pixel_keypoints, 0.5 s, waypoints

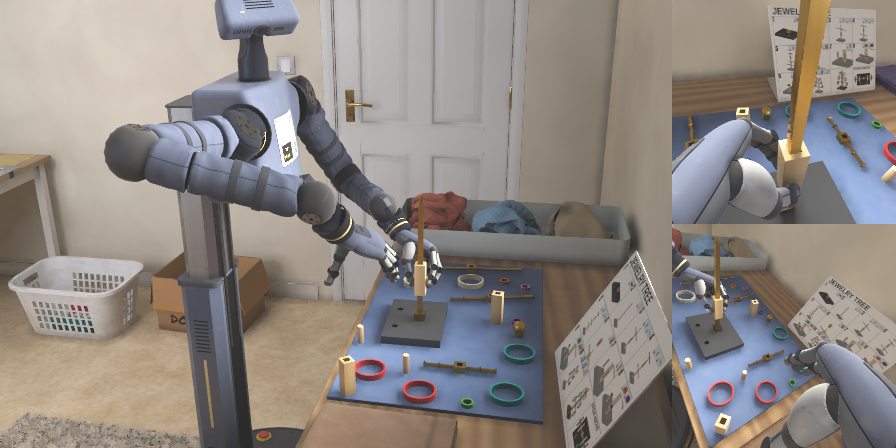R 43 95 1394, -7 80 60, 94 -15 32, 96, tips 15 -12 123, 21 106 124, 4 106 125, -13 107 122, -28 104 102. L 203 139 1786, -8 95 -31, -98 -1 21, 22, tips 15 -30 124, 23 -66 125, 7 -67 125, -10 -43 56, -22 -42 51. Base. Camera 892, -4 -94 -35

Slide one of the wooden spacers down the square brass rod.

R528498500493582500550566500t500500500i500500500r500500500 L584542509577612509588612511t501490498i499505499m500505498r500500500l501501501 B500500500
